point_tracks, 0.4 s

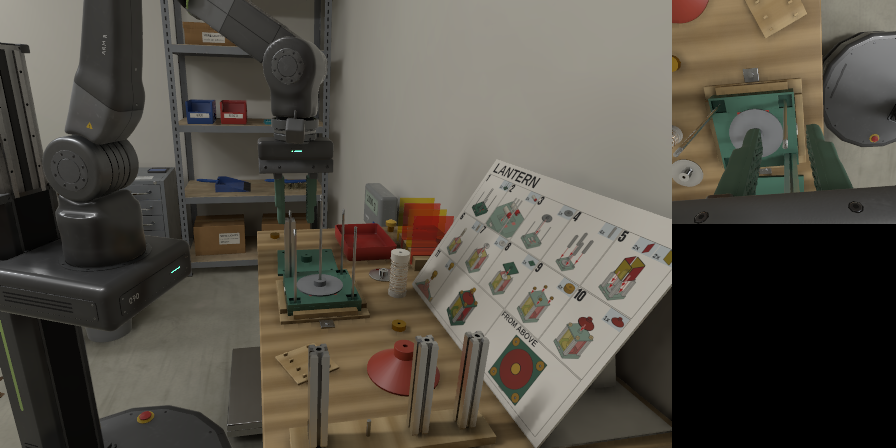R -65 -14 686, -2 94 33, -98 4 -18, 35. Base. Camera 406, 3 -95 -32
0: (294.2, 138.5, 0.647)
1: (311.7, 213.5, 0.691)
2: (277.6, 214.6, 0.681)
base: (0.000, 0.000, 0.000)

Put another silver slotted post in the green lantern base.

0: (302.2, 148.7, 0.537)
1: (322.3, 237.2, 0.581)
2: (281.8, 238.9, 0.571)
